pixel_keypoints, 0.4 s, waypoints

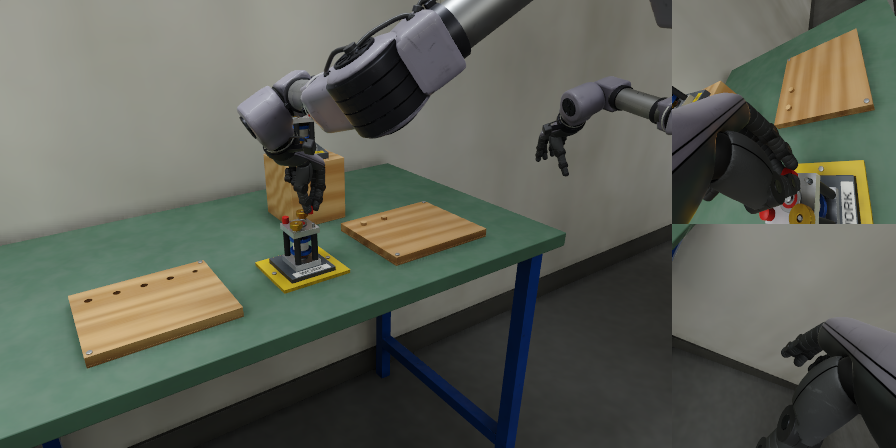R 581 -161 1393, 22 85 48, -17 -45 88, 96, tips 15 -12 123, 26 105 124, 5 106 125, -16 106 122, -40 102 103. L -50 -36 1022, 3 92 39, -48 36 -80, 4, tips 15 -37 124, 21 -55 125, 5 -57 125, -12 -43 56, -28 -40 51. Base. Camera 1365, -3 -92 -40

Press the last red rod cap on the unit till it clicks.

R713346500i500500500r500500500 L471383499472475501477470497t502478491i499510496m500511494r500500500l500501501
